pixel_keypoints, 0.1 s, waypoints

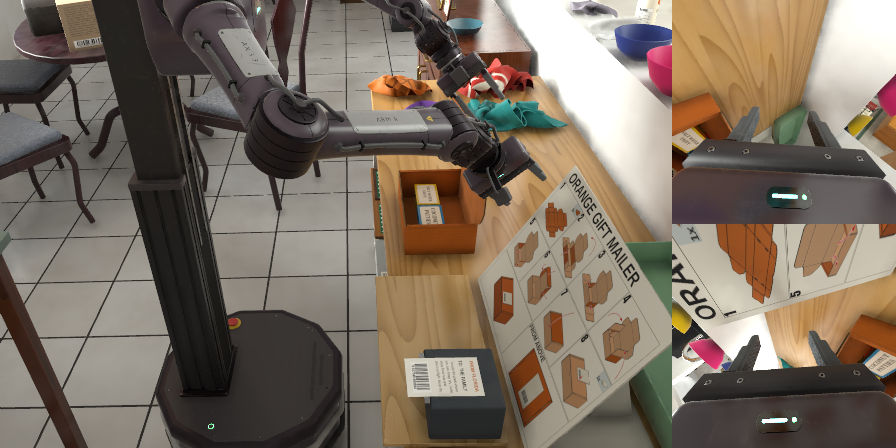R 348 -70 1152, 65 31 69, -71 56 42, 70. L 357 -281 1456, 63 78 2, 71 -56 -41, 70. Base. Camera 1560, -4 -82 -57

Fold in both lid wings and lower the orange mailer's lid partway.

R650405504700420505660462504 L615267494662308495632344494 B500501500
